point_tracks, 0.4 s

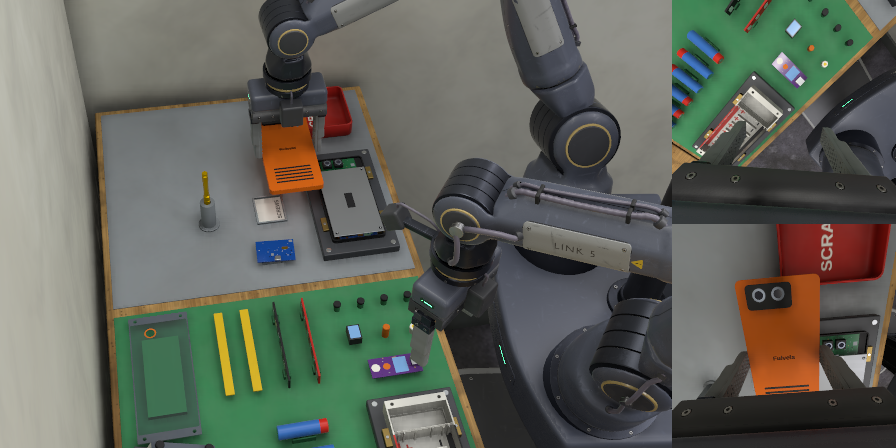R -75 -122 1451, -3 67 74, 98 -13 16, 81. L 130 126 1123, -5 67 74, 64 -55 53, 88. Base. Camera 1069, 4 -67 -74
0: (286.2, 83.7, 1.362)
1: (254.2, 148.2, 1.442)
2: (318.6, 140.4, 1.459)
10: (457.9, 264.5, 1.034)
11: (469.2, 301.4, 1.152)
12: (416.5, 356.4, 1.094)
base: (0.000, 0.000, 0.000)

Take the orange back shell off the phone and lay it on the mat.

0: (239.1, 79.5, 1.411)
1: (213.4, 141.5, 1.493)
2: (270.0, 134.9, 1.508)
10: (457.7, 264.4, 1.034)
11: (469.2, 301.4, 1.152)
12: (416.4, 356.4, 1.094)
